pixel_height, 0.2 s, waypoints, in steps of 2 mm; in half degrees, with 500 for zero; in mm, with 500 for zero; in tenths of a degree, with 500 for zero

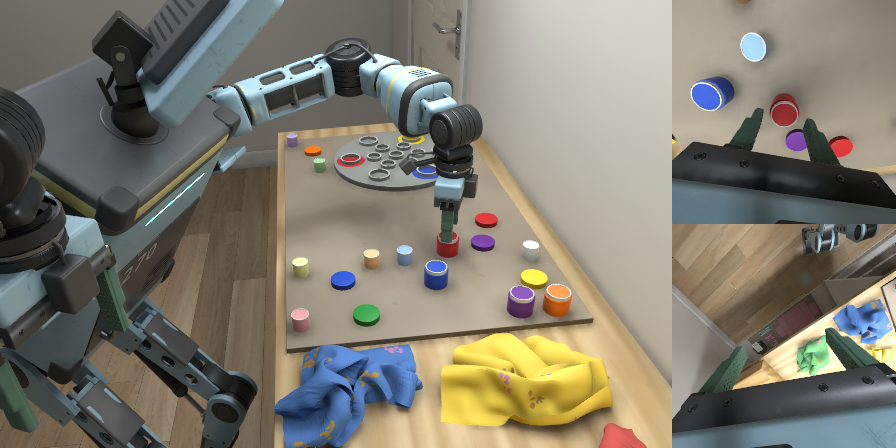R -254 359 366, 0 100 0, 32 0 95, 110. L 187 611 950, 0 100 0, 33 0 94, 57. Base. Camera 1484, -3 53 85, 100 6 0

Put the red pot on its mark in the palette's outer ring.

R072361563 L447238422500499499500 B500500500
